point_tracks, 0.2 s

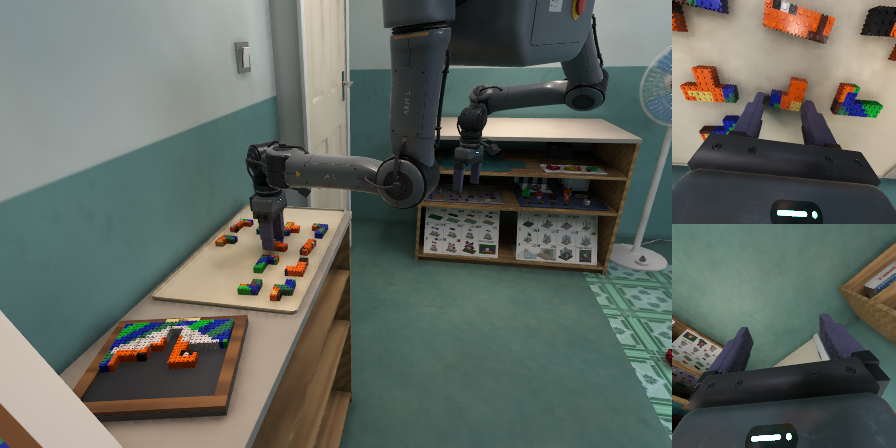R 430 -134 1391, 3 91 41, -72 30 -62, 94. L -156 39 1049, 2 91 40, -27 40 -88, 52. Base. Camera 481, -2 -91 -40
0: (469.0, 146.6, 1.342)
1: (474.2, 178.5, 1.426)
2: (455.8, 186.6, 1.355)
10: (268.1, 193.2, 1.000)
11: (266.5, 245.0, 1.017)
12: (278.0, 232.6, 1.080)
base: (0.000, 0.000, 0.000)

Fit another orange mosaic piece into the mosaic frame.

0: (469.0, 146.6, 1.342)
1: (474.2, 178.5, 1.426)
2: (455.9, 186.7, 1.355)
10: (268.1, 193.1, 1.000)
11: (268.1, 243.1, 1.025)
12: (276.5, 234.1, 1.072)
